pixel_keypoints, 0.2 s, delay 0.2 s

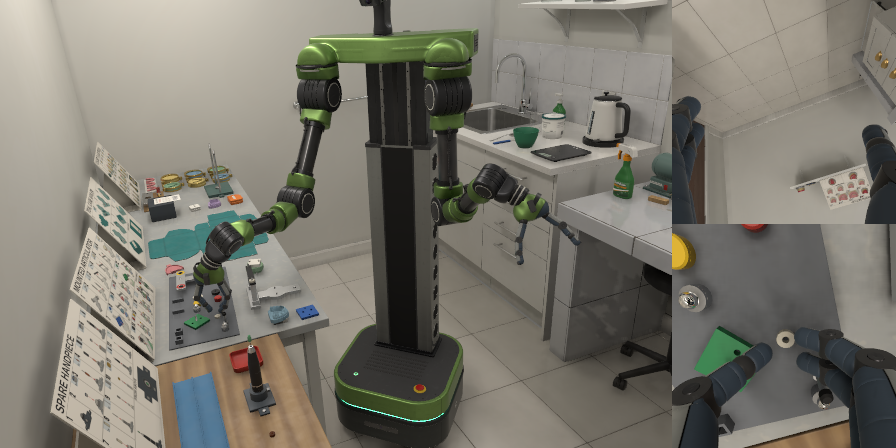R -366 251 1658, 8 91 40, 100 -9 1, 18, tips 0 -18 146, 12 17 146, -12 17 146. L 552 67 1428, 31 93 -21, 93 -34 -16, 126, tips 0 75 145, 12 -74 147, -12 -74 147. Base. Camera 1705, -8 -91 -40

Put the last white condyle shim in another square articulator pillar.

R374578504373630503389628503t500500500i500500500m500500500 L691474500736523500681551500i500500500m500500500 B500500500
